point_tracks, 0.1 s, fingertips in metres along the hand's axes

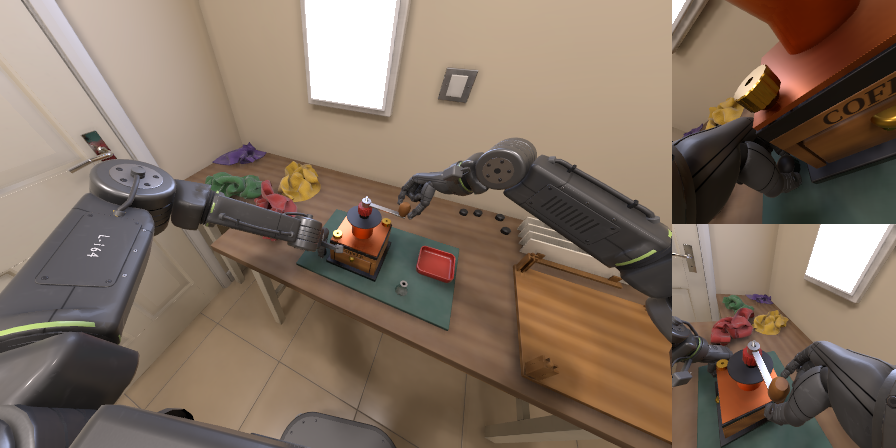R 162 -38 518, -42 72 55, -26 -68 69, 23, tips 12 15 105, 13 64 105, 5 36 62, -8 34 56, -18 33 50. L -41 82 693, 0 71 70, -17 69 -70, 11, tips 14 -22 105, 13 -55 105, 5 -38 52, -9 -35 47, -18 -35 43. Base. Camera 573, 0 -71 -70
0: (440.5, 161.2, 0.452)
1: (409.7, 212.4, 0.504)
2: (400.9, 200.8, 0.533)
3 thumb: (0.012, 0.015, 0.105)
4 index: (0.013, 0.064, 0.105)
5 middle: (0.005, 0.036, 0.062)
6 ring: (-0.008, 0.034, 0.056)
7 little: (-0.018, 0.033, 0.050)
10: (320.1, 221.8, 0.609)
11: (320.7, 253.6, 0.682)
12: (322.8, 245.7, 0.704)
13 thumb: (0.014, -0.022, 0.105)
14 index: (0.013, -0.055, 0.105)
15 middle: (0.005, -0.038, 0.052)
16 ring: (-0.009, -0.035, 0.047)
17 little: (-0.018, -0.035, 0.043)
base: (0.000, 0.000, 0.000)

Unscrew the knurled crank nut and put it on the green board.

0: (440.1, 161.2, 0.453)
1: (409.6, 212.4, 0.505)
2: (400.7, 200.7, 0.534)
3 thumb: (0.012, 0.014, 0.105)
4 index: (0.013, 0.063, 0.105)
6 ring: (-0.008, 0.034, 0.055)
7 little: (-0.018, 0.032, 0.050)
10: (320.2, 221.7, 0.609)
11: (321.2, 252.0, 0.686)
12: (322.6, 247.0, 0.700)
13 thumb: (0.015, -0.032, 0.103)
14 index: (0.014, -0.046, 0.103)
16 ring: (-0.008, -0.035, 0.047)
